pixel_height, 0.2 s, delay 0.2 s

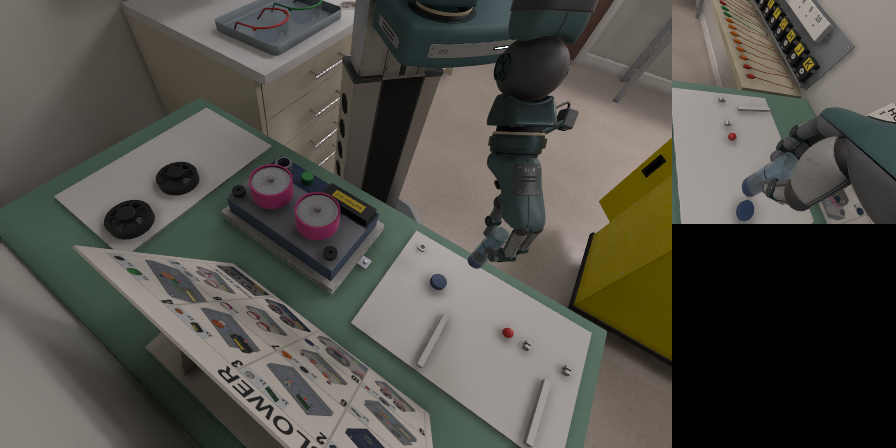R 267 399 263, 0 100 -1, 3 -1 -100, 18, tips 16 30 124, 24 63 125, 6 63 125. Base. Camera 563, 5 81 58, 100 -6 0

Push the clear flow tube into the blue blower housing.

R431208164500521500485t501513496i499493498m499493497 B500500500
